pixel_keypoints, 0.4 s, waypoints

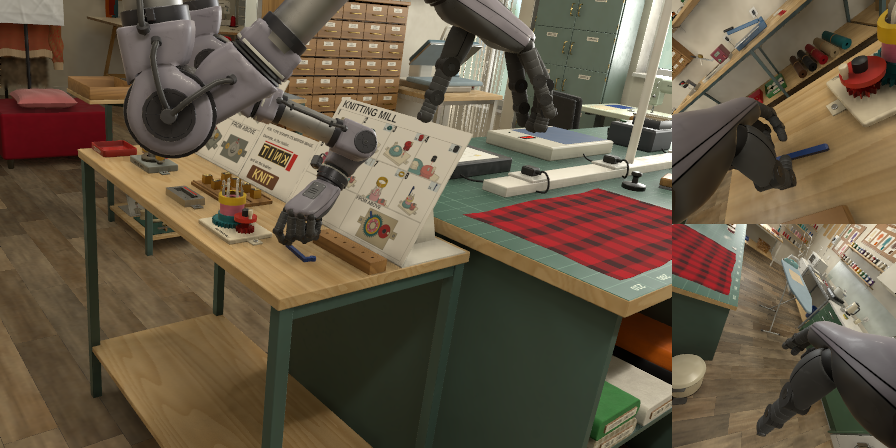R 157 -120 702, -8 94 34, 99 3 15, 96, tips 15 -12 123, 26 105 124, 5 106 125, -16 106 122, -40 102 103. L -76 43 1271, -11 94 33, 70 -16 70, 9, tips 15 -30 109, 23 -65 110, 5 -43 74, -11 -40 66, -27 -38 59. Base. Camera 496, 9 -94 -33

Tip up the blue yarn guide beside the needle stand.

R660165500590331499690342501t500500500i500500500r500500500 L467448501468531503455536499t501501500i500503500m500500500r500500500l500501500 B500500500
